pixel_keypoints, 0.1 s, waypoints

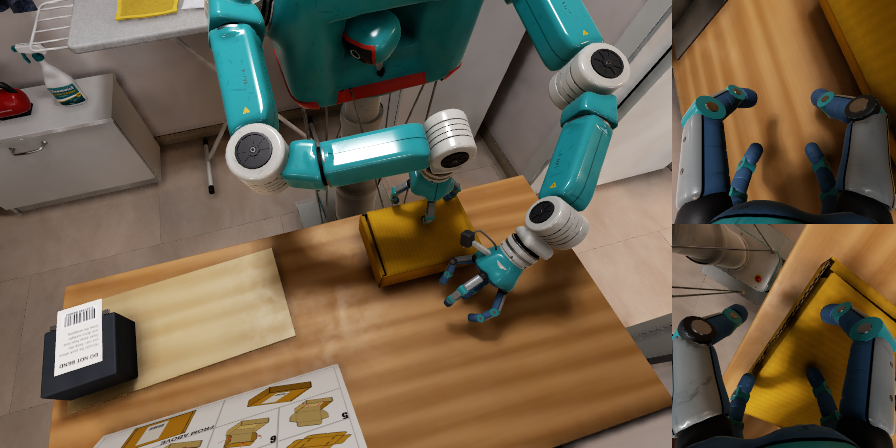R 180 -54 732, 4 34 94, 4 94 -34, 80, tips 0 -51 123, 51 0 123, 0 43 124, -54 0 123. L 236 141 673, -57 67 49, -51 -75 43, 68, tips 0 41 123, 41 0 123, 0 -41 123, -41 0 123. Base. Camera 708, -1 -49 -87

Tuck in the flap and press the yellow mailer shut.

R597419501581427502588497500t500501500i499500500m500504500r503500501 L671549500605578503637639497t500501500i500500500m500500500r500500499 B499500500
